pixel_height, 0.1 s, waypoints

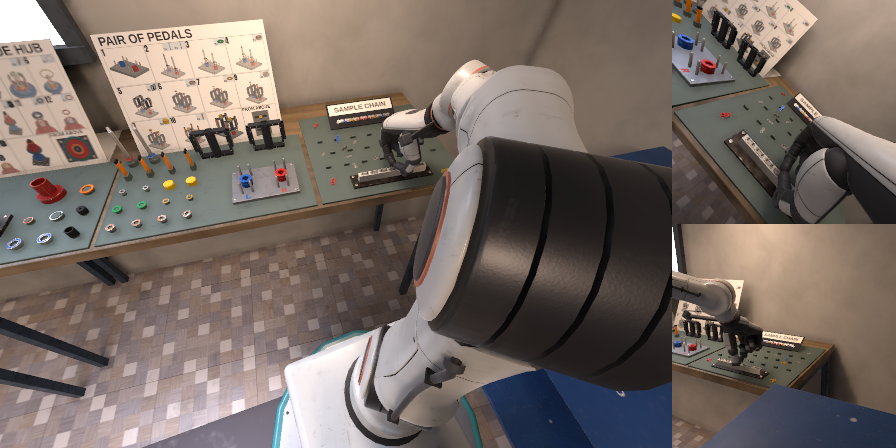R 150 484 576, 3 100 5, -46 -3 89, 0, tips 25 56 153, 27 75 156, 9 60 100, -14 57 89, -30 54 78. Base. Camera 510, -1 78 62, 100 1 0

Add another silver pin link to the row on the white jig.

R395167026502493498500t500501500i500499500m500500500r500500500l501500499 B500500500
